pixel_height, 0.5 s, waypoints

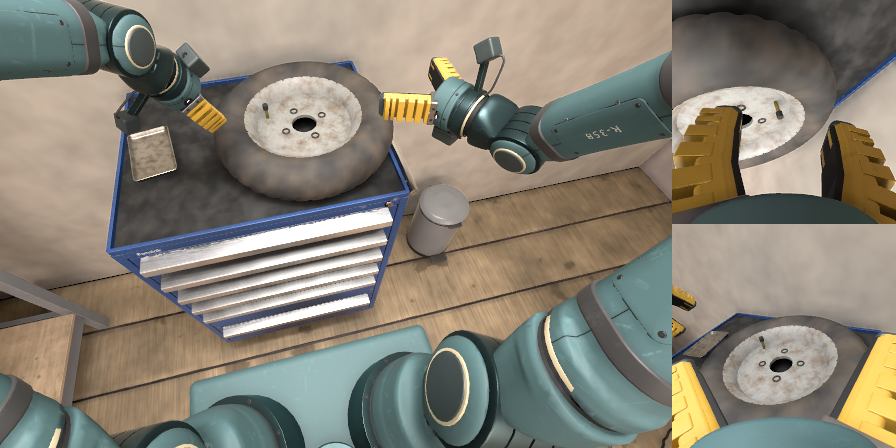R 111 331 455, -71 7 70, 70 2 71, 87. L -231 382 469, 11 86 50, -63 -34 70, 55. Camera 574, 0 86 51, 100 0 0

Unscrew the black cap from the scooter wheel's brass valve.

R406083242500500500501 L235090167504611565469
